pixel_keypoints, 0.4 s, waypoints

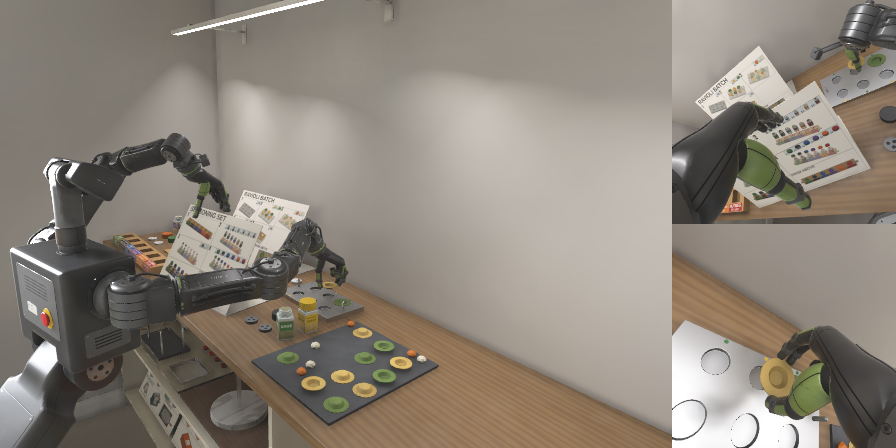R -21 196 1549, -3 97 25, 87 -10 49, 50, tips 14 13 125, 24 79 126, 6 79 126, -10 41 62, -22 40 56. L -377 -39 1416, -3 97 25, -60 18 -78, 96, tips 15 12 123, 21 -106 124, 4 -106 125, -13 -107 122, -28 -104 102. Base. Camera 645, 3 -97 -25

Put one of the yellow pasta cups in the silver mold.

R493544509484597512499592507t500503500i500499500m500499500r500499501l500500500 L374421500360484500391475500 B500500500
